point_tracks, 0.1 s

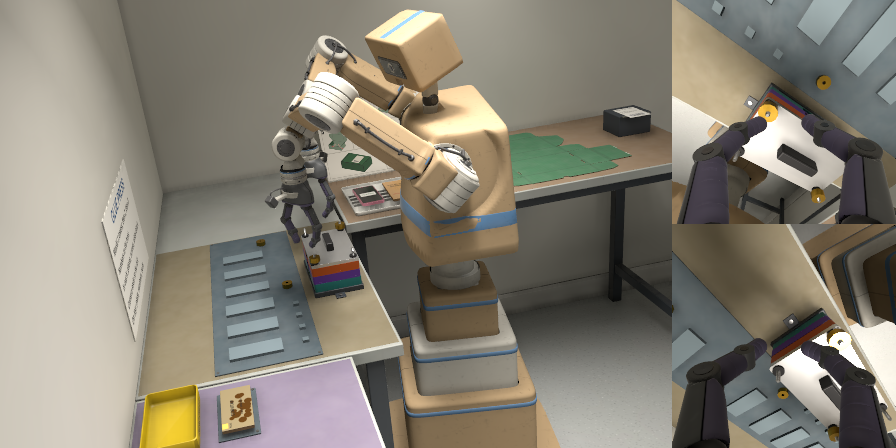R -51 -32 1855, 13 91 39, 87 8 -49, 34, tips 0 -25 146, 0 25 146. L -74 37 1661, 13 91 39, -74 -18 65, 34, tips 0 26 146, 0 -25 146. Base. Camera 810, -12 -91 -39
0: (308.9, 167.2, 1.809)
1: (306.7, 209.9, 1.868)
2: (324.4, 211.4, 1.842)
3: (0.000, -0.025, 0.146)
4: (0.000, 0.025, 0.146)
10: (295.4, 190.9, 1.614)
11: (295.0, 236.5, 1.679)
12: (311.4, 240.9, 1.644)
13: (0.000, 0.026, 0.146)
14: (0.000, -0.025, 0.146)
base: (0.000, 0.000, 0.000)

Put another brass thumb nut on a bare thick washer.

0: (290.3, 173.6, 1.848)
1: (287.2, 216.5, 1.900)
2: (306.8, 215.6, 1.889)
3: (0.000, -0.026, 0.145)
10: (290.4, 190.7, 1.622)
11: (287.2, 238.0, 1.678)
12: (308.9, 238.4, 1.661)
13: (0.000, 0.026, 0.145)
